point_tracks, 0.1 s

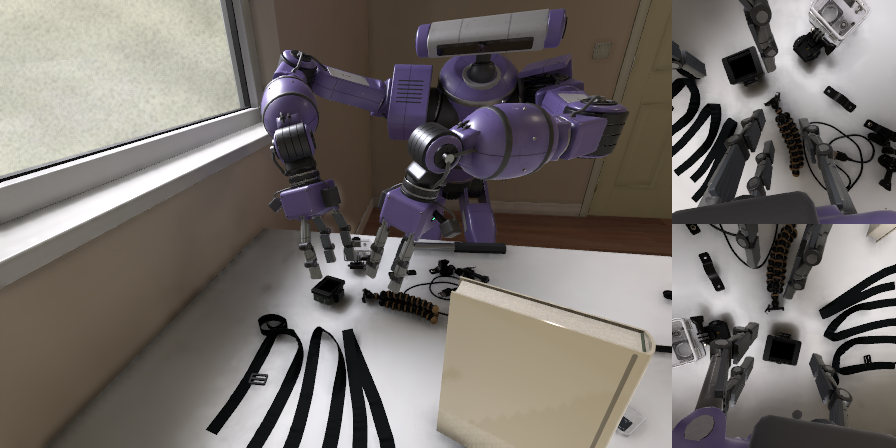R -16 79 683, 26 95 15, -52 27 -81, 82. L 110 89 650, -20 85 48, 61 -28 74, 46. Camera 458, -7 -89 -45
0: (311.4, 205.5, 0.664)
1: (339.6, 252.6, 0.724)
2: (313.0, 270.7, 0.641)
10: (409.2, 215.5, 0.592)
11: (398.2, 261.7, 0.675)
12: (382.1, 274.6, 0.626)

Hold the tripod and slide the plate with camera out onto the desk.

0: (313.9, 191.1, 0.656)
1: (342.2, 239.9, 0.716)
2: (315.6, 256.6, 0.633)
10: (417.8, 197.8, 0.581)
11: (405.6, 247.0, 0.664)
12: (389.8, 258.9, 0.615)
